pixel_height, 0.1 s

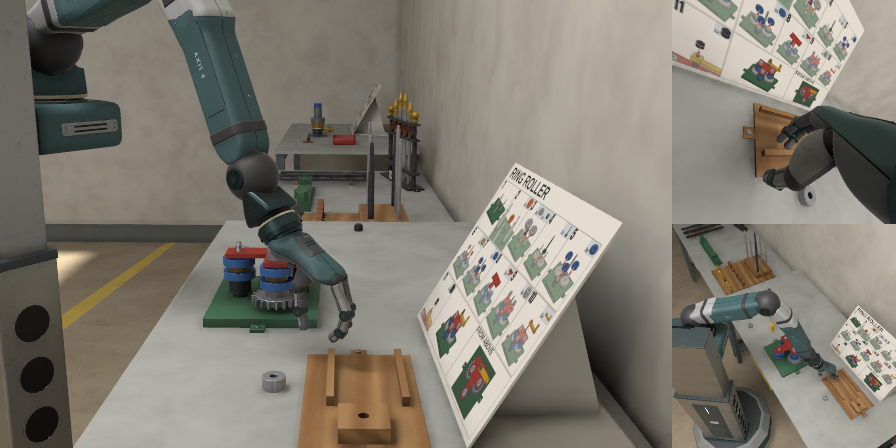R -20 382 972, 0 100 0, 80 0 -60, 44, tips 15 17 124, 24 76 126, 6 76 125. Base. Camera 437, 0 23 97, 100 -1 0

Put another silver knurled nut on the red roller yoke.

R320325055500500500499t499500500i501500500m500500500 B441499523
